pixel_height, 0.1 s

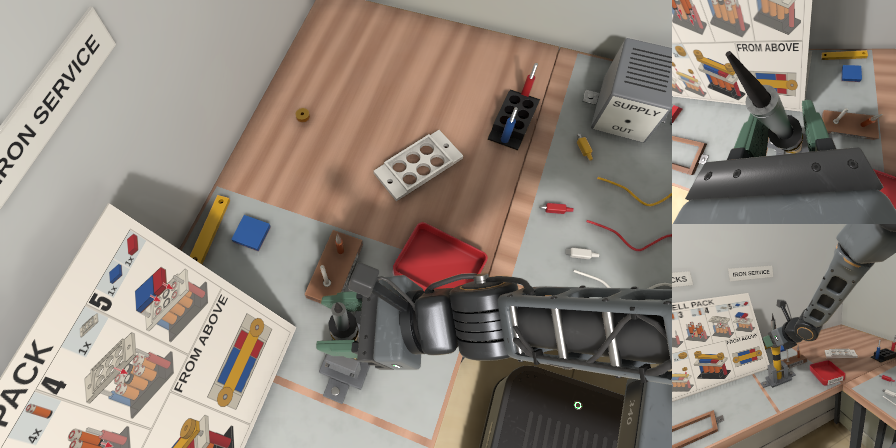R -53 655 162, -88 47 9, 10 0 99, 44. Camera 828, -7 91 41, 100 8 0

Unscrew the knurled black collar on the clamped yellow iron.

R334324174499504500481
